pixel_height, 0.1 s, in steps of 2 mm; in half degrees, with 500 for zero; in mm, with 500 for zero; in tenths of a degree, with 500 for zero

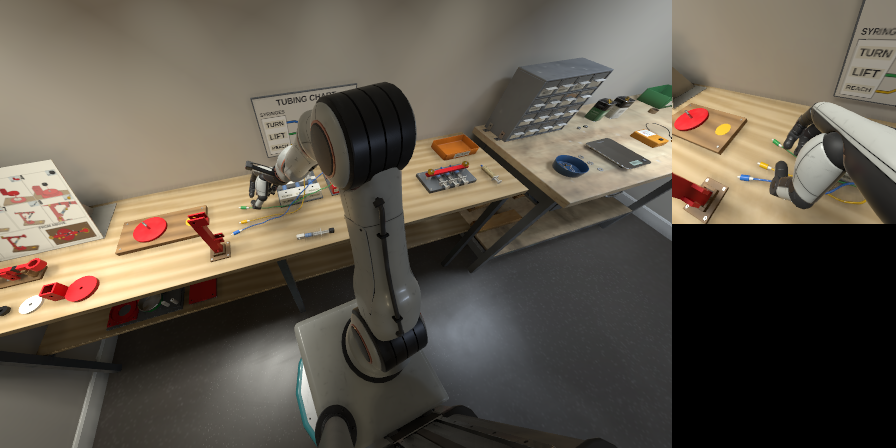R -311 625 562, -50 82 -29, -37 9 92, 13, tips 24 42 155, 24 91 157, 8 62 105, -14 57 94, -31 56 85. Base. Camera 1589, 0 81 59, 100 0 0

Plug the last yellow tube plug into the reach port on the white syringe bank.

R249204475512490492500t500500500i500500500m500500500l500500500 B500500500
